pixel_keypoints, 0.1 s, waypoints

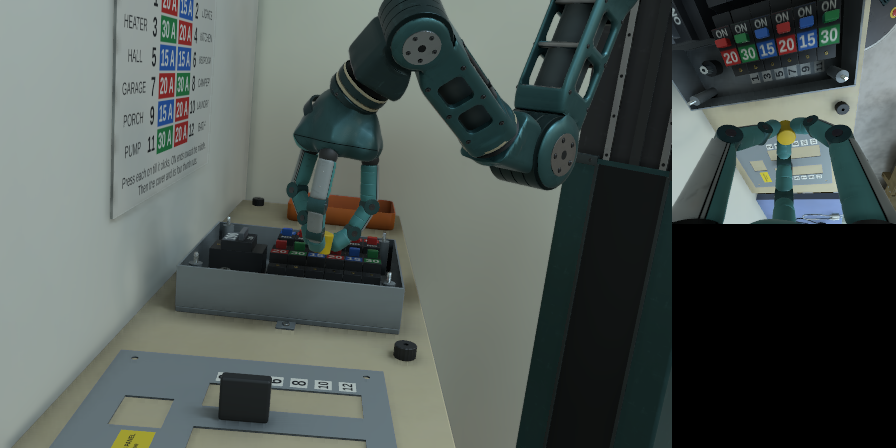R -16 14 740, -18 97 17, 72 25 -64, 14, tips 0 -13 151, 15 9 152, -14 8 152. Base. Camera 300, 10 -97 -23

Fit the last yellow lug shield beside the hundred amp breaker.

R463361536439509541461521540t500525485i467481474m532481474
